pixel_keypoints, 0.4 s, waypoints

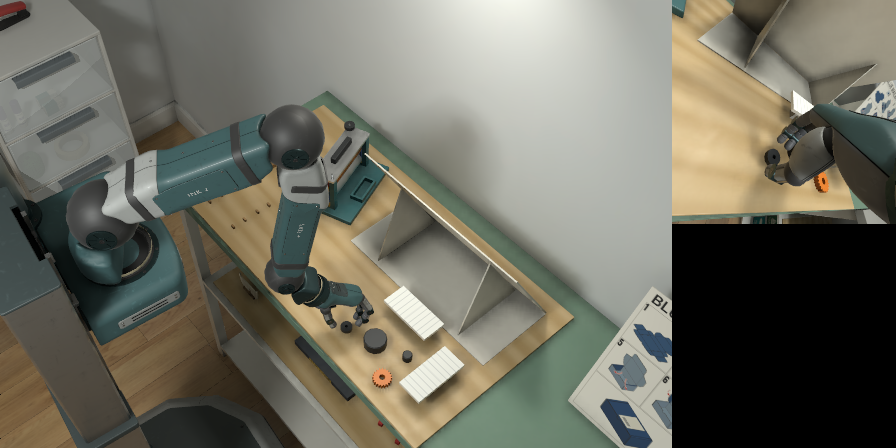R 19 200 1658, 4 69 72, 97 -21 14, 37, tips 15 21 125, 21 73 125, 4 73 126. Base. Camera 1467, -2 -62 -78

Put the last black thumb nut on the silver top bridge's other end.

R506595509497653509520644508t500500500i500500500m500500500
